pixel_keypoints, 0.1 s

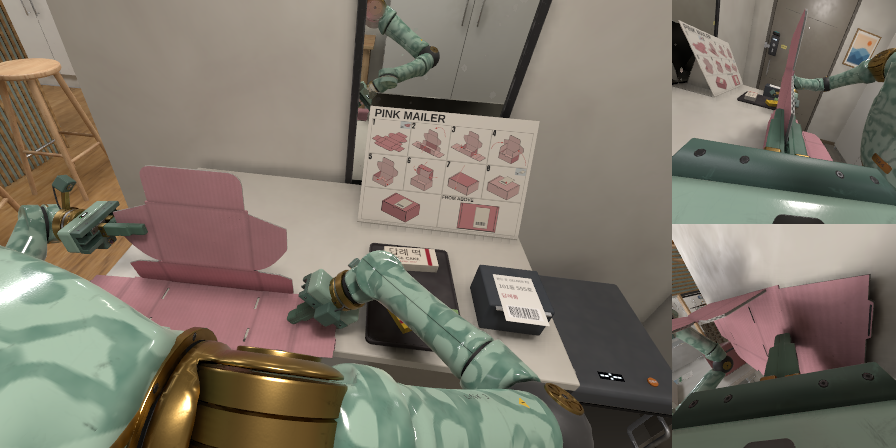R -81 181 695, -74 46 50, 66 64 40, 0. L -365 6 665, 99 2 -12, -11 57 -81, 2. Base. Camera 597, 5 -78 -63

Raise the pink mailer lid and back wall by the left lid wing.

R502605505455635504462643504 L261486541315489549320485544
